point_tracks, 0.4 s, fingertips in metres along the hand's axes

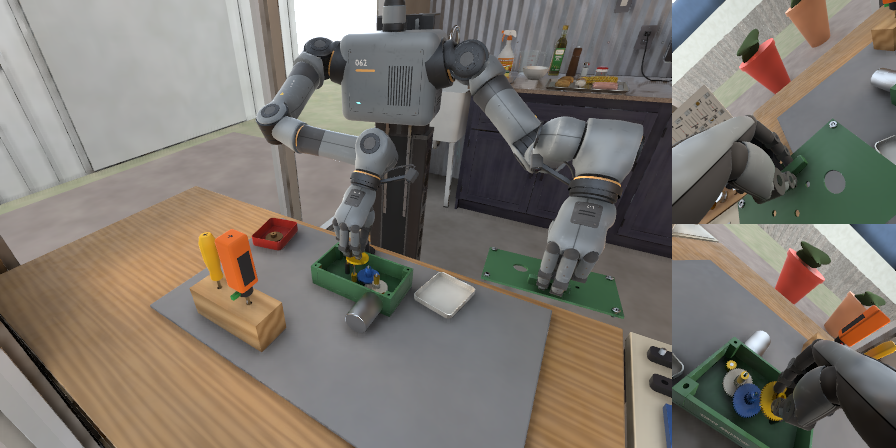R 48 57 758, 5 84 53, -56 46 -68, 5, tips 17 35 123, 24 57 125, 6 56 125, -13 42 57. L 347 89 560, 4 85 52, 56 -45 69, 6, tips 18 -37 124, 25 -60 124, 6 -58 124, -13 -38 60. Camera 548, -4 -85 -53
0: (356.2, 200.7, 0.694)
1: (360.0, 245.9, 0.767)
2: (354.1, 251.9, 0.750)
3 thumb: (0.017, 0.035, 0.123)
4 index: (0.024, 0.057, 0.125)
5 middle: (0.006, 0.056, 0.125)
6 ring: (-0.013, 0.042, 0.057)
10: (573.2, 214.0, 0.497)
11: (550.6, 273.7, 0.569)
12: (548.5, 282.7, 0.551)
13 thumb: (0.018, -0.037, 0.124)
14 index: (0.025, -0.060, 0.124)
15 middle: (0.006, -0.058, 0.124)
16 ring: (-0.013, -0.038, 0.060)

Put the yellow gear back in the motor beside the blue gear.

0: (351.8, 204.4, 0.688)
1: (355.4, 250.5, 0.758)
2: (350.6, 255.3, 0.744)
3 thumb: (0.018, 0.049, 0.119)
4 index: (0.023, 0.049, 0.122)
5 middle: (0.006, 0.049, 0.121)
6 ring: (-0.013, 0.041, 0.057)
10: (573.5, 213.0, 0.497)
11: (550.6, 273.8, 0.566)
12: (549.0, 280.8, 0.553)
13 thumb: (0.022, -0.066, 0.110)
14 index: (0.024, -0.046, 0.118)
15 middle: (0.006, -0.044, 0.117)
16 ring: (-0.013, -0.038, 0.059)
